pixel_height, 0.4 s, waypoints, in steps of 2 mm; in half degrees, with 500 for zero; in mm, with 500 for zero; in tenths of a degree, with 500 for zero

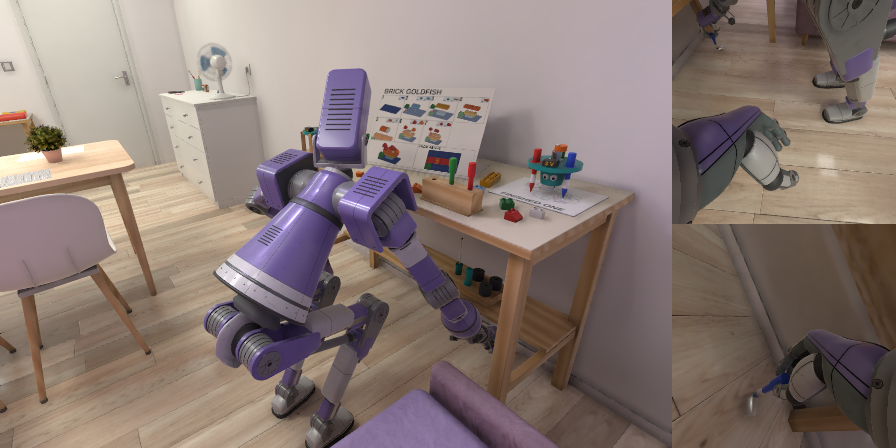R 537 1055 1059, 44 89 -12, 50 -14 85, 11, tips 16 34 124, 24 61 124, 7 60 125, -10 43 56. L -143 901 1306, -56 81 -17, -75 -41 52, 40, tips 15 -19 124, 24 -74 126, 6 -74 125, -10 -40 66. Base. Camera 1168, -2 43 90, 100 6 0

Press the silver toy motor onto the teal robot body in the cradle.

R491349056500500500489t501516495i499492497m499492496r500500500 L313285133501500501499t500500500m500500500r500500500 B500500500
